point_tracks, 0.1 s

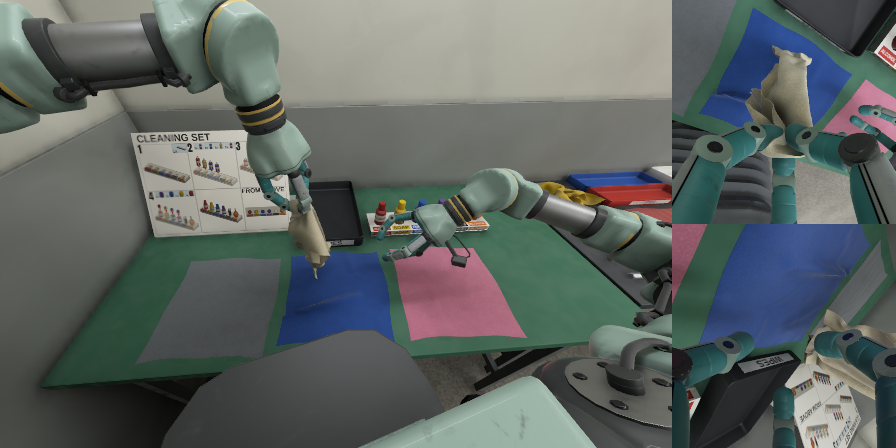R 125 59 525, -74 52 42, -67 -51 -54, 53, tips 0 -34 147, 30 17 146, -30 17 147. L -67 -35 412, 18 67 72, 41 -72 56, 1, tips 0 9 146, 6 -5 145, -8 -5 144. Base. Head -17 43. Camera 506, 0 -73 -68
0: (436.1, 221.2, 0.475)
1: (396.4, 254.8, 0.545)
2: (379.8, 240.7, 0.506)
3: (0.000, -0.034, 0.147)
4: (0.030, 0.017, 0.146)
5: (-0.030, 0.017, 0.147)
10: (273.9, 143.6, 0.325)
11: (301.3, 200.1, 0.418)
12: (295.5, 207.8, 0.406)
13: (0.000, 0.009, 0.146)
14: (0.006, -0.005, 0.145)
15: (-0.008, -0.005, 0.144)
base: (0.000, 0.000, 0.000)
head: (-0.300, 0.750)

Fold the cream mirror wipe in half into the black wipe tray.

0: (443.1, 225.6, 0.483)
1: (398.8, 256.2, 0.547)
2: (385.8, 240.4, 0.504)
10: (280.0, 128.7, 0.312)
11: (307.3, 190.2, 0.405)
12: (301.8, 197.5, 0.394)
13: (0.000, -0.001, 0.140)
14: (-0.006, 0.003, 0.137)
15: (0.003, 0.001, 0.138)
head: (-0.302, 0.750)
